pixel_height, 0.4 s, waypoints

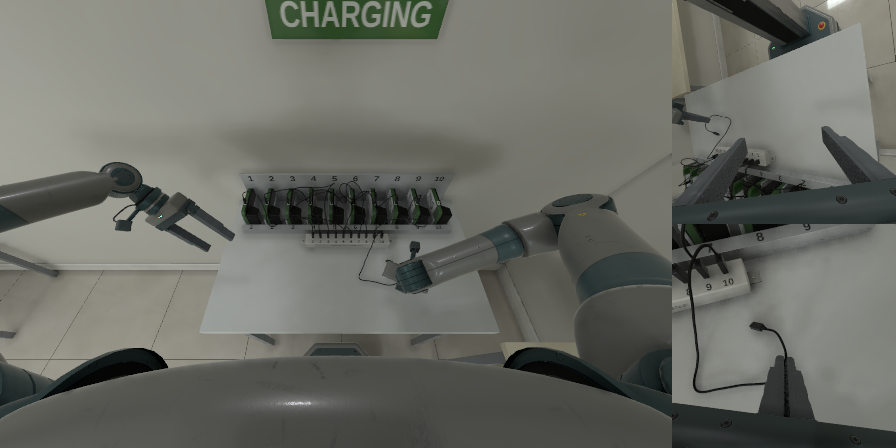R 225 766 286, 14 93 33, 91 1 -42, 3. L -352 586 330, 55 82 -15, -83 56 -1, 110. Base. Head 0 56. Camera 805, 0 83 56, 100 0 0

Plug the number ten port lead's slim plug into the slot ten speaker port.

R404287022497509500498 L216241219 B500500500
